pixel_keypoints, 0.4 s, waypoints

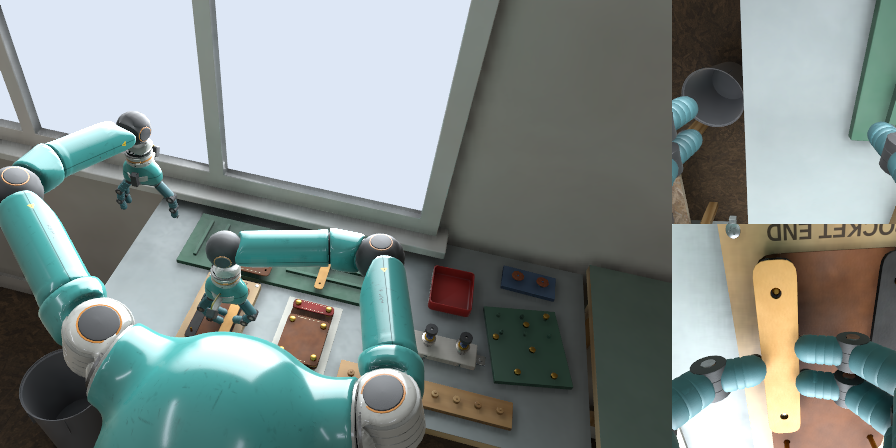R -237 211 1347, -10 69 71, -97 -24 10, 16, tips 0 -19 129, 12 14 131, -12 14 131. L -447 -42 1471, -7 69 72, 97 23 -12, 108, tips 0 64 145, 12 -62 147, -12 -62 147. Base. Camera 1158, 7 -70 -71

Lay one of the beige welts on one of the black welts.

R390595505397647505387643504t500504498i500497499m500497499 L307416500339482500290464500t500499500i500500500m500500500 B500500500
